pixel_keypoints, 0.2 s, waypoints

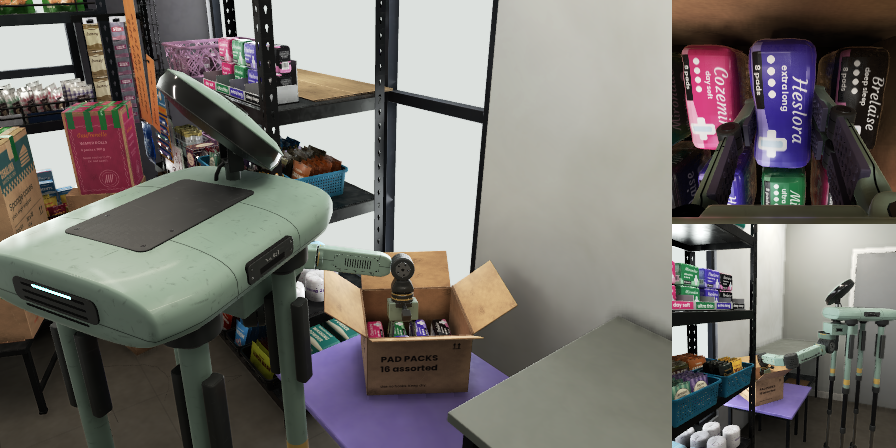R 196 365 1621, 3 99 17, -100 4 -2, 45. Base. Camera 1641, -2 -92 -40

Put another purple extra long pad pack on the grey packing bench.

R566603489575662489557663489 B500500500
